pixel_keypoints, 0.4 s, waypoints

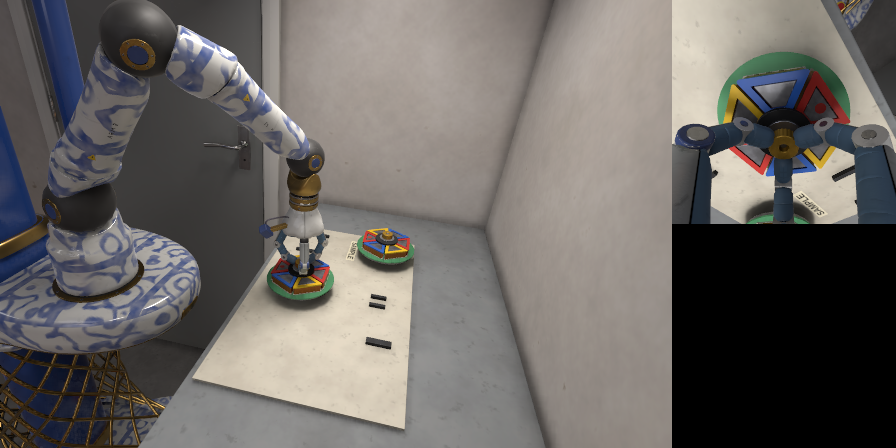R -78 93 858, -8 88 47, -16 -48 86, 21, tips 0 -18 131, 16 9 132, -16 9 132. Base. Camera 561, 8 -88 -47

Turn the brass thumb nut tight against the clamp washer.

R466489499460563509469556490t500513491i482489485m518490485 B500500500
